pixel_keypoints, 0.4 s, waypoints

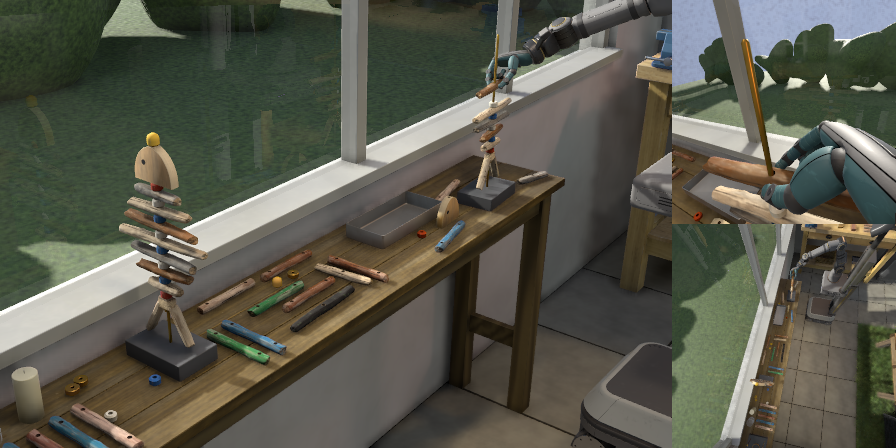R 394 -347 2288, -43 85 -31, -83 -24 51, 10, tips 13 23 104, 13 53 105, 6 37 55. Base. Camera 957, 0 -91 -42

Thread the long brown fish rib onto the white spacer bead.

R674251506659309507652307505t500506499i500494499m500500499
